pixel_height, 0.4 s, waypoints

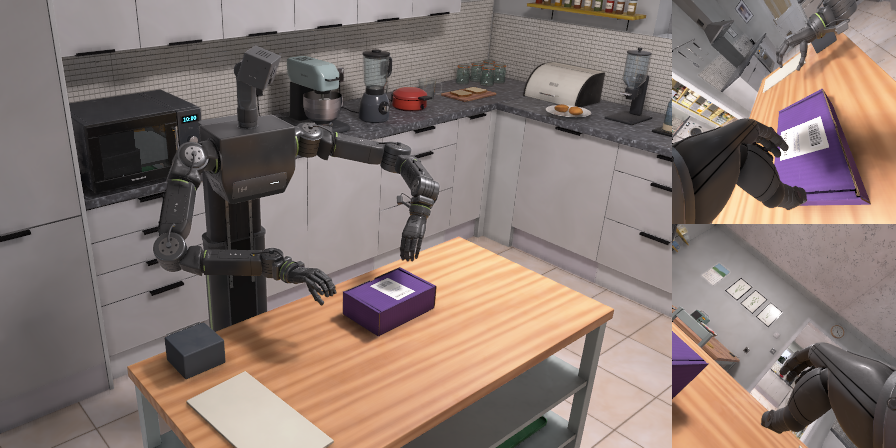R -15 968 1601, 59 64 -50, 49 -77 -41, 49, tips 12 9 105, 18 70 105, 3 71 105, -11 71 102, -23 73 92. L 231 947 1825, 0 100 -1, 40 1 92, 50, tips 12 -8 105, 18 -71 106, 3 -71 106, -11 -71 103, -23 -73 91. Base. Camera 1107, 1 42 91, 100 -1 0

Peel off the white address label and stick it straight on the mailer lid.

R325295139500500500501t500500500i500500500m500500500r500499500 L420244179492494504511t500504500i500495500m500495500r500495500l500496500 B500500500
